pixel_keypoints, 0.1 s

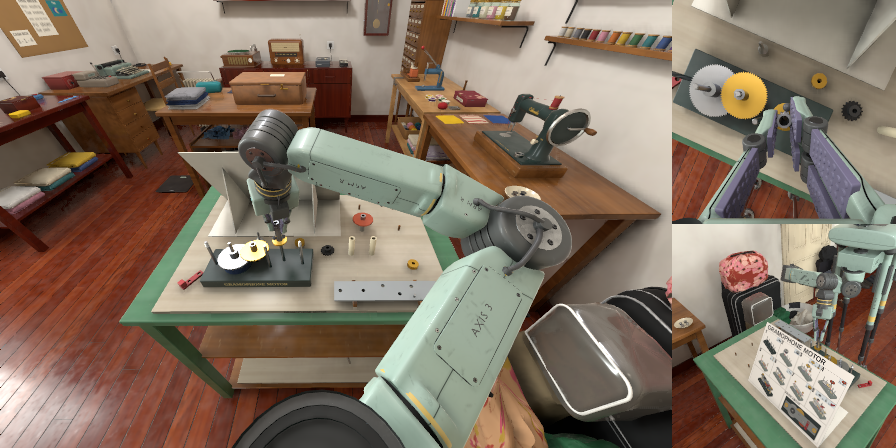R -139 -2 562, -18 47 87, 91 -25 32, 12. Camera 1315, 0 -74 -67

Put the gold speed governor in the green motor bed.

R439462520436506519445502515
